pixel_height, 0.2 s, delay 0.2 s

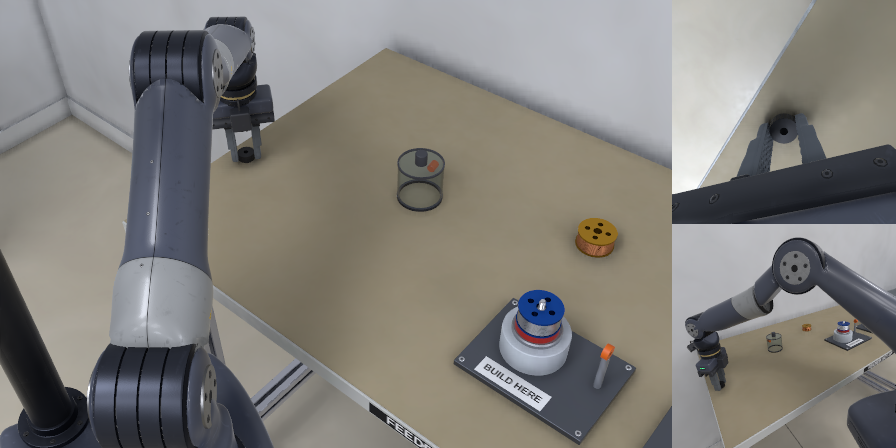R -192 874 1104, 0 100 1, 99 0 16, 28. Base. Camera 891, -3 69 72, 100 4 0

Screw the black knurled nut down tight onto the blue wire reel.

R256138066500482500472 B500500500
